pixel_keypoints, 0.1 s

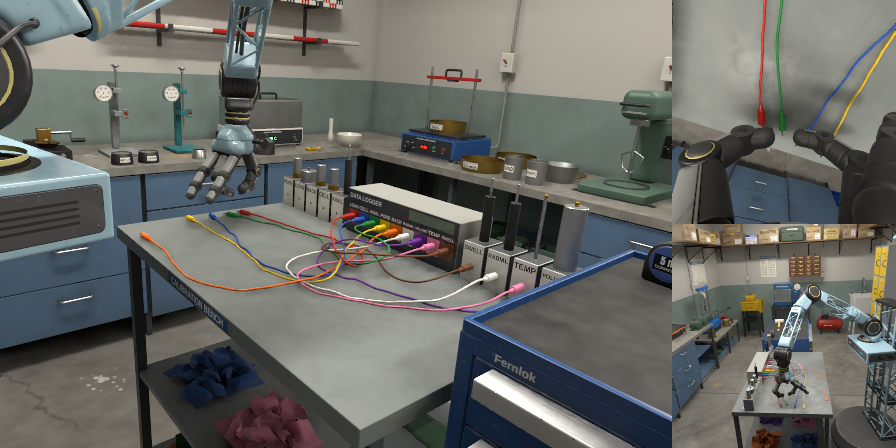R -253 -77 1311, -7 96 27, -51 20 -84, 22, tips 0 -23 158, 30 125 157, 0 21 160, -30 124 157. Base. Camera 1242, 6 -95 -29

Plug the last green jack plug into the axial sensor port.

R402400504408468505393471503t500500500i500500500m500500500r500500500
